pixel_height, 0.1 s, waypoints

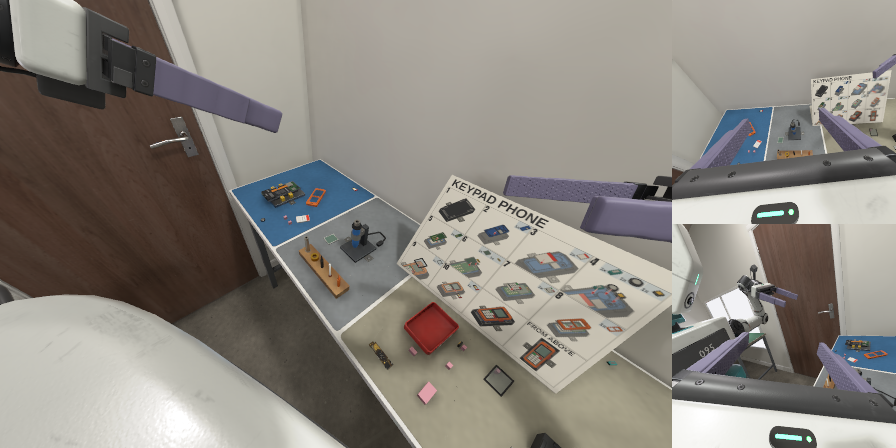R 206 127 175, -96 7 27, 28 40 87, 128. L -125 83 316, 60 50 62, 71 3 -71, 128. Base. Head 29 43. Camera 572, 0 68 73, 100 0 0

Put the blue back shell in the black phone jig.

R549195445500499500500 L237103489500500500500 B500500395
